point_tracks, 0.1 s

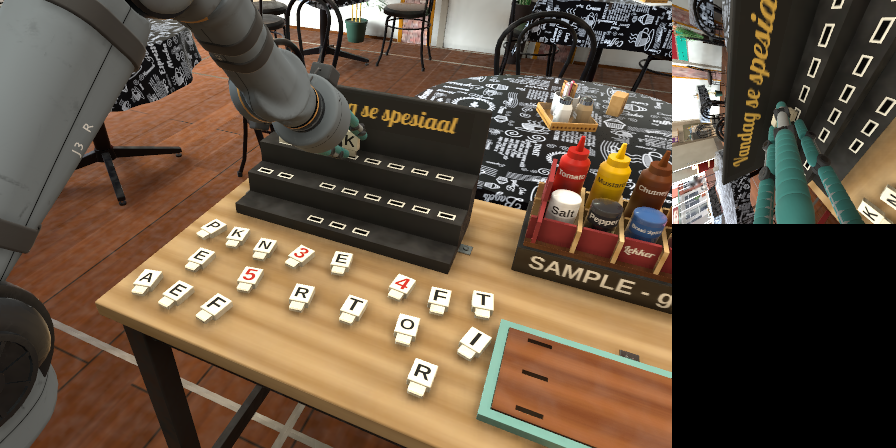R 20 -149 830, 33 3 95, 64 73 -24, 35. Base. Camera 511, 1 -81 -58
0: (322.3, 121.7, 0.716)
1: (336.2, 127.0, 0.836)
2: (356.6, 148.6, 0.823)
base: (0.000, 0.000, 0.000)

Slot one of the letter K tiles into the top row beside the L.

0: (323.1, 127.6, 0.721)
1: (338.4, 133.7, 0.840)
2: (355.5, 151.8, 0.829)
